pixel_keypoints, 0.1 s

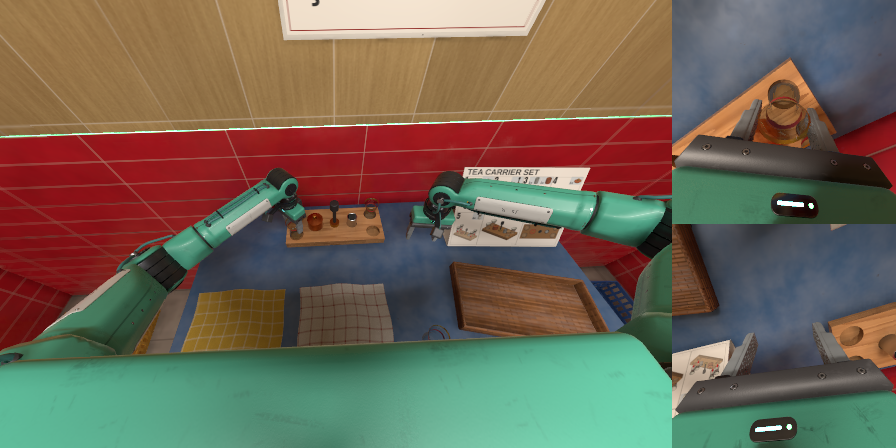R 277 39 727, 0 60 80, -100 -7 5, 72. L -155 4 823, 1 59 80, -74 -53 40, 57. Base. Camera 752, 0 -60 -80

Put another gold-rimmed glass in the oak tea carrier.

R596481500598518500569515500 L451470506451494502463509508 B500500500
